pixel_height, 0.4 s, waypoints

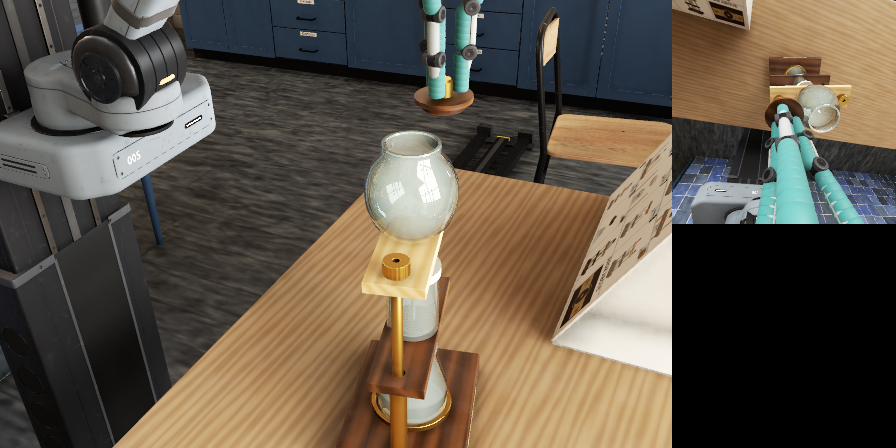R 91 245 661, 1 100 0, 47 0 -88, 16. Camera 638, -3 52 85, 100 6 0

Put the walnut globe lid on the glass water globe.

R411089406500497501492
